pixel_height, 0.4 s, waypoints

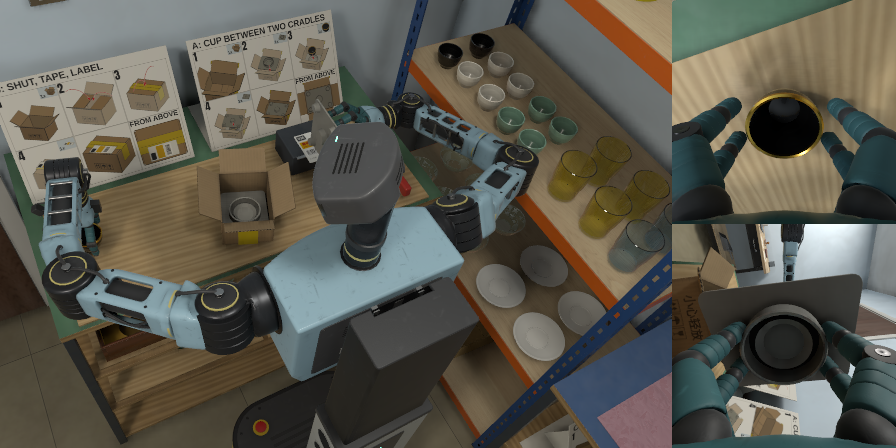R 111 1018 1003, -88 0 -47, -5 -99 9, 65, tips 19 -41 131, 19 41 131, -19 40 131, -19 -41 131. L -439 1228 814, 0 100 0, -20 0 98, 77, tips 19 47 131, 19 -46 131, -19 -46 131, -19 46 131. Base. Camera 1278, 10 80 59, 99 -12 0

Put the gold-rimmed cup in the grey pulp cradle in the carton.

R330133260500500500485t500506500i500491500m500492500r500508500 L086235050500501500466t500479500i500519500m500519500r500481500 B500500500
